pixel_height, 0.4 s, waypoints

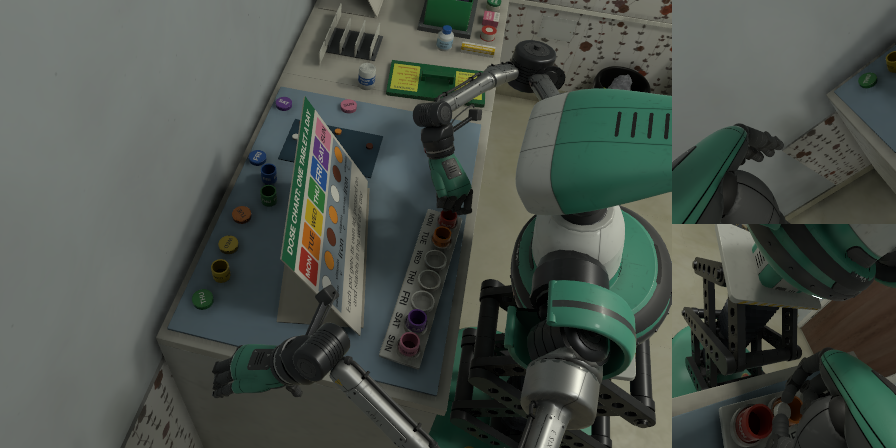R 281 1079 877, 1 100 0, 46 0 -89, 5, tips 18 32 107, 19 60 108, 6 45 63, -10 42 56, -22 42 51. L -97 960 412, 0 100 0, 97 0 -25, 96, tips 15 12 123, 21 -106 124, 4 -106 125, -13 -107 122, -28 -104 102. Base. Camera 1172, 2 79 61, 100 -2 0

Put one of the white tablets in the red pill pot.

R449211069500500500495t500508496i501491495m500500500r500500500l501499501 L260381212 B500500500
